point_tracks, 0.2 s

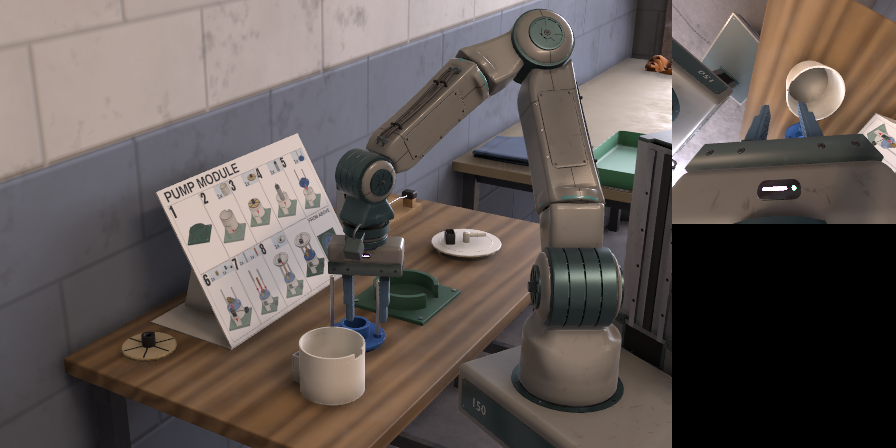R 48 137 1441, 2 93 37, -99 -4 14, 40. Base. Camera 808, -1 -93 -37
0: (365.2, 240.1, 1.396)
1: (385.1, 312.4, 1.436)
2: (346.6, 310.6, 1.445)
base: (0.000, 0.000, 0.000)

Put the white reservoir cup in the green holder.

0: (364.2, 244.1, 1.400)
1: (384.1, 316.0, 1.441)
2: (345.7, 314.2, 1.449)
